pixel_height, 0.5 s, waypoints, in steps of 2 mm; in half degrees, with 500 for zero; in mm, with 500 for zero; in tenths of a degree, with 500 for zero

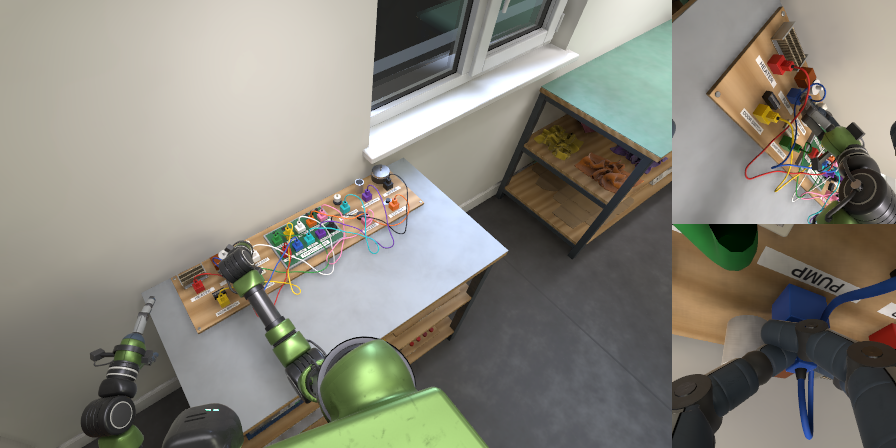R -364 1139 708, -48 84 24, -39 3 -92, 0, tips 0 0 141, 12 -4 141, -12 19 148. L -477 967 415, -8 62 78, 14 -77 63, 126, tips 0 75 145, 12 -74 147, -12 -74 147. Base. Camera 1995, -1 79 61, 100 2 0

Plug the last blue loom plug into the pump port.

R229267421505500492500t500528479i500484489m500463480 L149329514500500500500t500500500i500500500m500500500 B500500500
